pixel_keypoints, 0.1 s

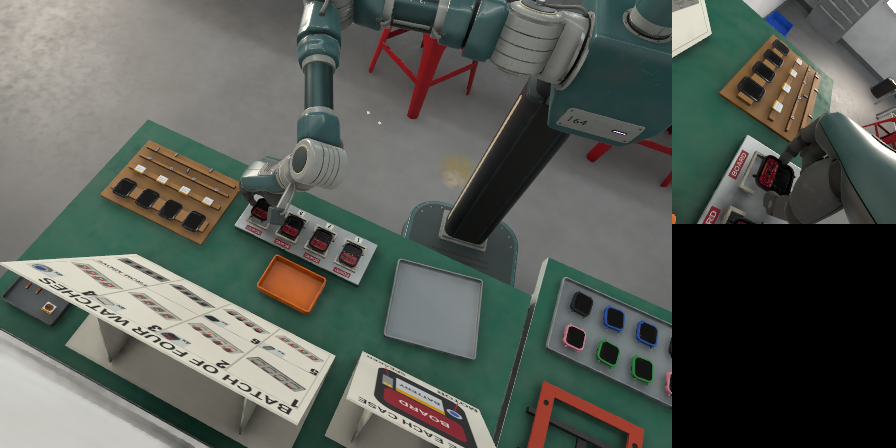R -143 -34 908, -9 48 87, -89 -44 15, 21, tips 15 22 124, 15 70 125, 6 45 63, -10 42 56, -22 42 51. Base. Camera 827, 9 -48 -87

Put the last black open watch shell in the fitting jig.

R423421501432477502421468499t501509498i502492499m500500500r500500500l500500500 B500500500
